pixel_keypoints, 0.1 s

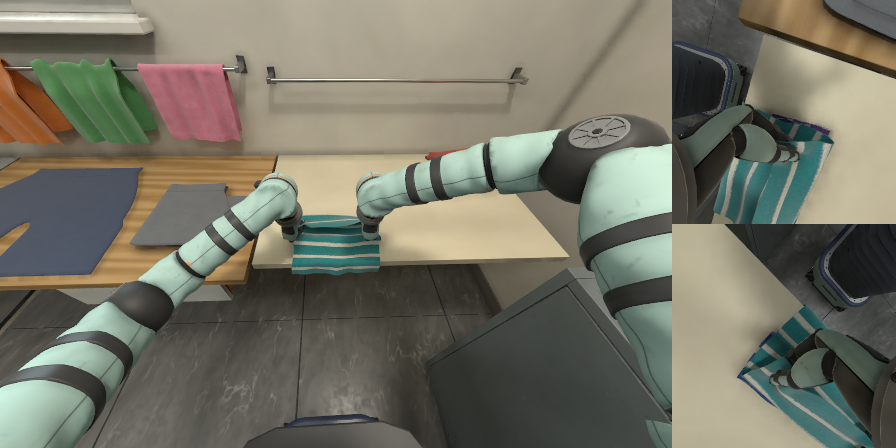R 93 -2 640, 2 -22 98, -3 97 22, 0, tips 12 33 106, 19 40 105, 4 42 106. L -98 2 633, 29 -18 94, 22 -94 -24, 0, tips 13 -32 106, 18 -41 105, 6 -41 106. Base. Head -3 34. Camera 1271, 1 -67 -75

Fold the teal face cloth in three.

R537518496532496497531506497t502524490i497486493m500493497 L442517496465498497464508497t503474490i498514493m498508496 B500500500 E500499
